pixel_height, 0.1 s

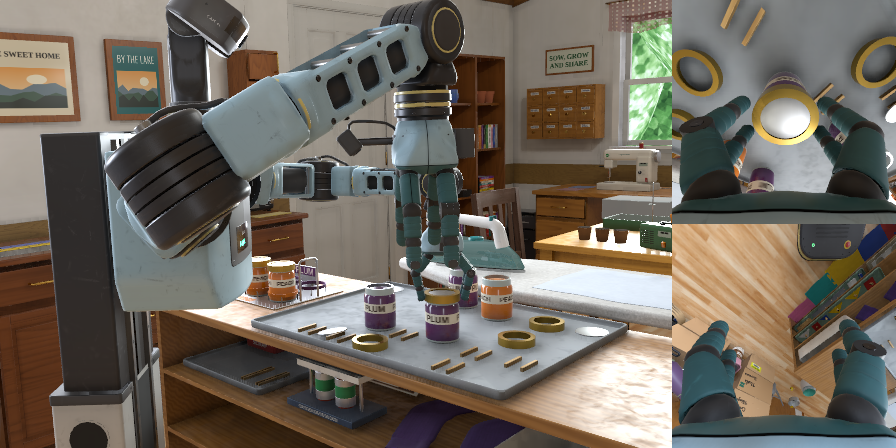R 92 130 731, 0 100 0, 1 0 100, 112, tips 19 -66 131, 19 66 131, -19 66 131, -19 -66 131. L 202 339 1348, 0 100 0, -99 0 11, 69, tips 18 43 131, 19 -43 131, -19 -43 131, -19 42 131. Base. Camera 445, -1 14 99, 100 4 0

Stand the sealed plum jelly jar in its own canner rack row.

R424243315t500500500i500500500m500500500r500500500 L442291107500493499499t500500500i500499500r500500500 B500500500
